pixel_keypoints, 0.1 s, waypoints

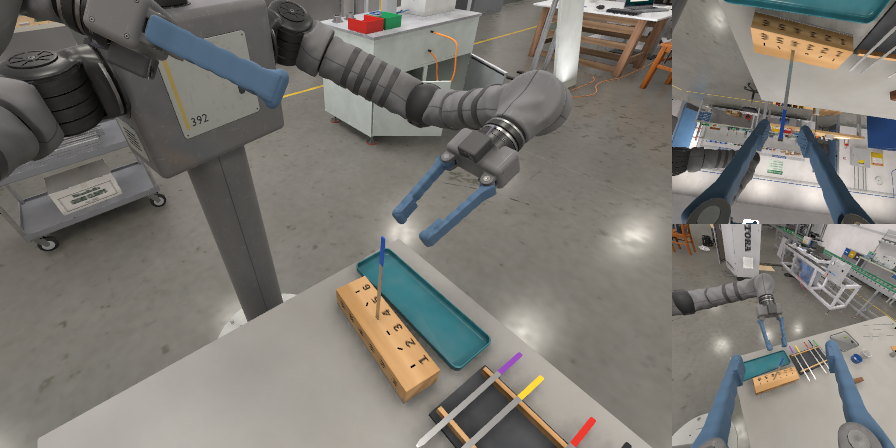R -71 -148 365, 89 35 31, 19 34 -92, 124. L 122 -1 503, -70 71 3, 52 55 -65, 45. Camera 1395, -4 -75 -67

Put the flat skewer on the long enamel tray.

R322215500 L626427501584528504558495498
